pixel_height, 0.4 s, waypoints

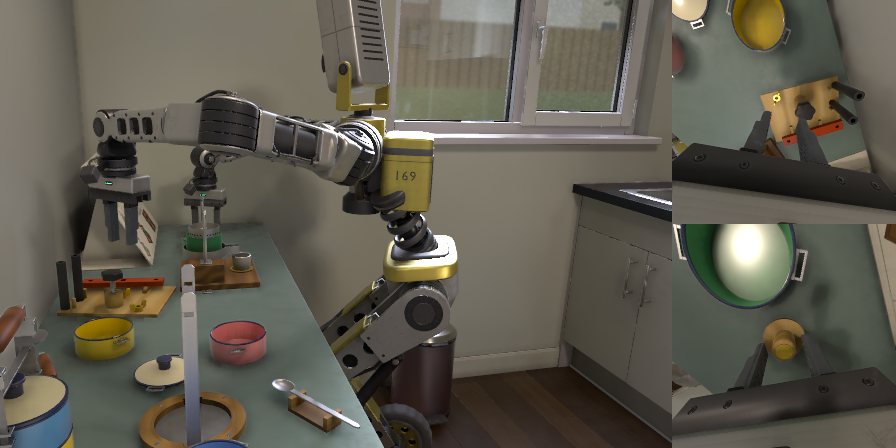R -362 430 1577, 0 100 0, -100 0 6, 48. L -400 302 1040, 0 100 0, -90 0 43, 36. Base. Camera 465, 1 25 97, 100 -3 0

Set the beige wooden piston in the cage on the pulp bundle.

R205226043501500501476 B500500500
